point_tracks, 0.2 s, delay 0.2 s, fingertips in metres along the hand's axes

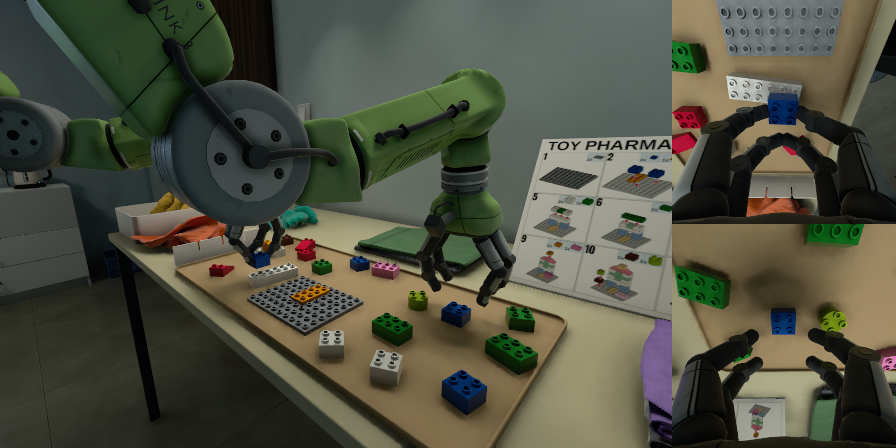R 193 91 497, 12 94 33, -71 -15 69, 54, tips 19 -35 147, 18 35 147, -18 34 146, -18 -34 147. L -165 55 652, -7 94 34, -73 19 -66, 24, tips 18 18 146, 18 -22 146, -18 -5 145, -18 4 145. Base. Camera 1031, -3 -97 -24
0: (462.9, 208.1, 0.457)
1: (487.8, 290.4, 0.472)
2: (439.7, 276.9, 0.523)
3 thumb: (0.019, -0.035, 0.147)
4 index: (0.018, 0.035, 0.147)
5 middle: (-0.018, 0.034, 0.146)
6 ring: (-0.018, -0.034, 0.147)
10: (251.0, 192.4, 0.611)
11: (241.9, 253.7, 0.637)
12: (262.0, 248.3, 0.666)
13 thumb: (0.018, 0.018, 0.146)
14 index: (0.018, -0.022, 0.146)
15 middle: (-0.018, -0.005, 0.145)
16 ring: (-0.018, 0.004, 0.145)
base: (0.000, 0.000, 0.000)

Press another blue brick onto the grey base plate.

0: (463.1, 208.3, 0.457)
1: (487.8, 290.5, 0.472)
2: (439.9, 277.0, 0.522)
10: (266.6, 198.7, 0.537)
11: (259.7, 266.8, 0.568)
12: (274.0, 262.2, 0.587)
13 thumb: (0.018, -0.015, 0.127)
14 index: (0.018, 0.026, 0.116)
15 middle: (-0.018, 0.035, 0.111)
16 ring: (-0.018, -0.037, 0.110)
